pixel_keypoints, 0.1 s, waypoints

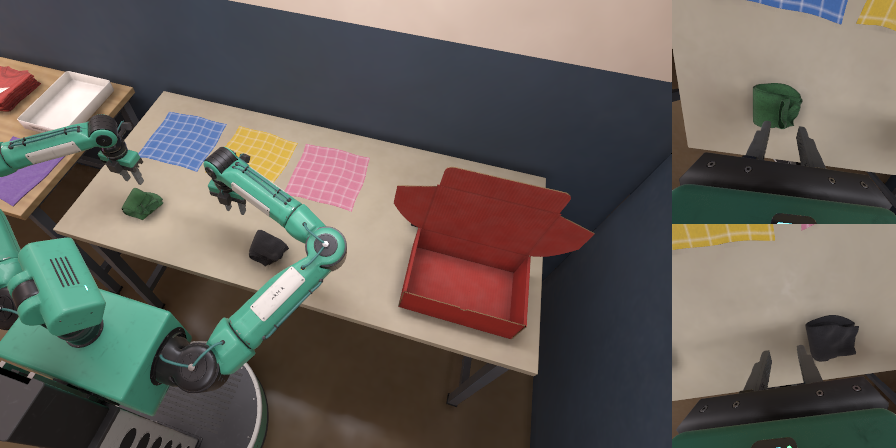R -311 -48 1288, -2 54 84, 95 26 -15, 38. L -655 -147 1338, -1 55 84, 95 25 -16, 38. Base. Camera 2019, 1 -54 -84

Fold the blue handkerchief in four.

R392440499391472499408479499 L282393499 B525518500
